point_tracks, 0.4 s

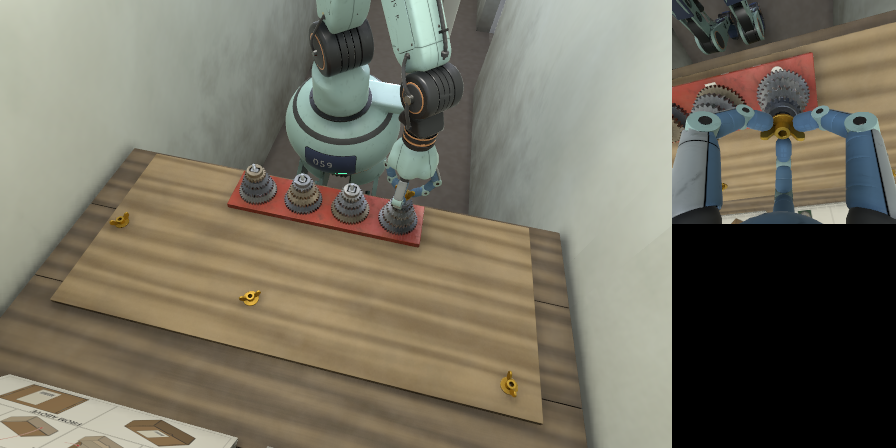R 142 -59 819, -3 60 80, 56 67 -48, 24, tips 0 -21 132, 17 10 132, -17 9 133. Base. Camera 730, 3 -59 -81
0: (414.2, 152.0, 0.722)
1: (396.6, 188.1, 0.829)
2: (410.1, 201.6, 0.808)
3: (0.000, -0.021, 0.132)
4: (0.017, 0.010, 0.132)
5: (-0.017, 0.009, 0.133)
base: (0.000, 0.000, 0.000)

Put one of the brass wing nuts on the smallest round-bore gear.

0: (413.7, 154.9, 0.728)
1: (398.4, 192.5, 0.831)
2: (407.5, 201.6, 0.817)
3: (0.000, -0.013, 0.126)
4: (0.004, 0.002, 0.123)
5: (-0.004, 0.002, 0.124)
